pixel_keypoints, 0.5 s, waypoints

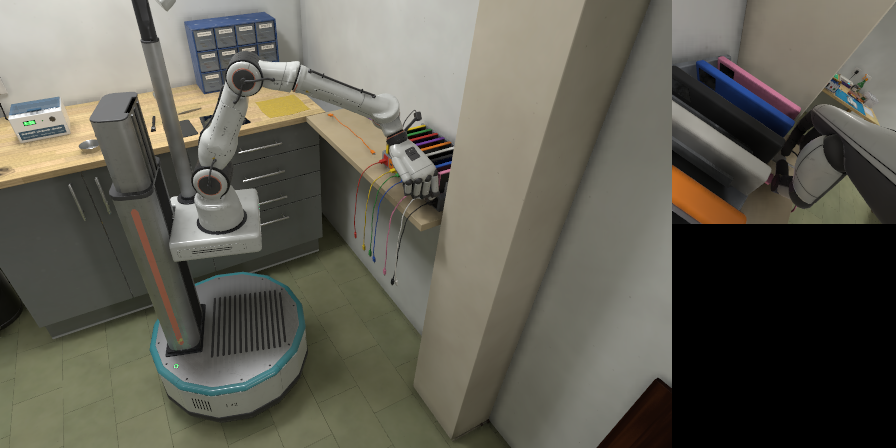R 268 -84 1404, 13 74 66, 53 51 -67, 1, tips 25 50 155, 26 81 157, 9 64 89, -15 61 80, -31 59 72. Base. Camera 1728, -1 -79 -61

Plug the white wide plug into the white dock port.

R583413501582458499584461503t500508496i501492496m500500500r500500500l501500500 B500500500
